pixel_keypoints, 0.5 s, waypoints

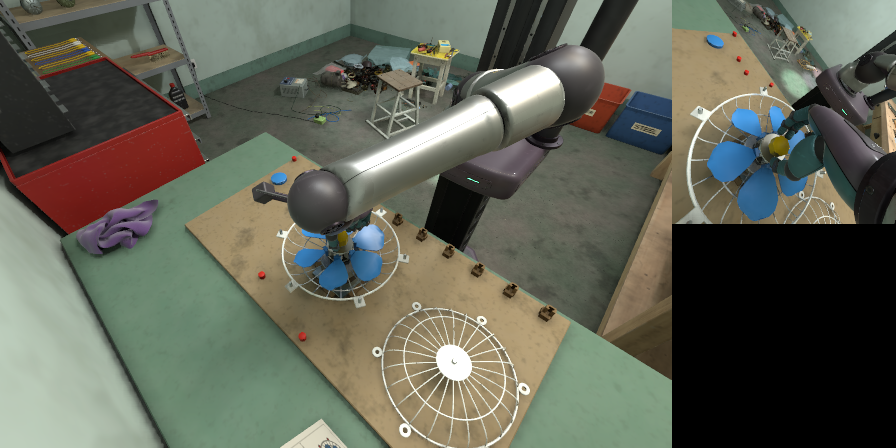R 8 23 600, 3 65 76, 33 -72 61, 38, tips 15 20 124, 24 73 125, 6 74 126, -10 41 62, -22 40 56. Base. Camera 626, -3 -65 -76

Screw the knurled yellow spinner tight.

R502449500510533497496499502t500499500i500500500m500500500r500500503l501500503 B500500500
